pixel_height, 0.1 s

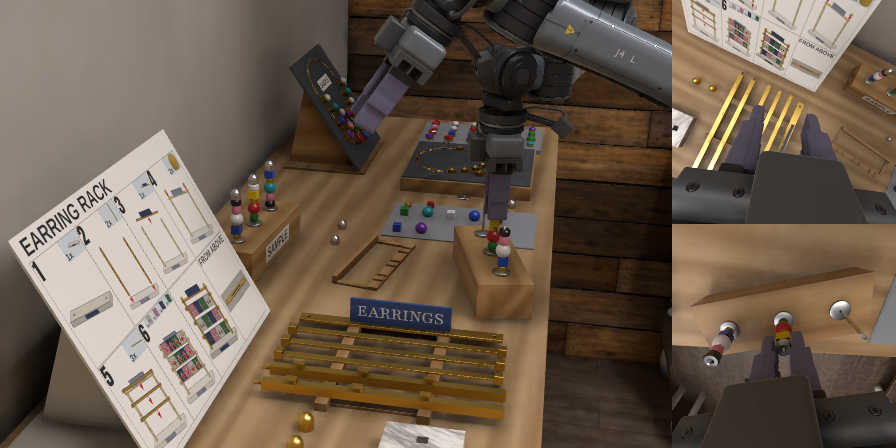R 245 527 1422, 0 100 0, -4 0 100, 16. L 41 328 1214, -57 82 -3, -5 0 100, 40. Base. Camera 655, 0 36 93, 100 -1 0

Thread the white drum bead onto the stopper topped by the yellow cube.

R495207128500500500515 L365113327 B500500500
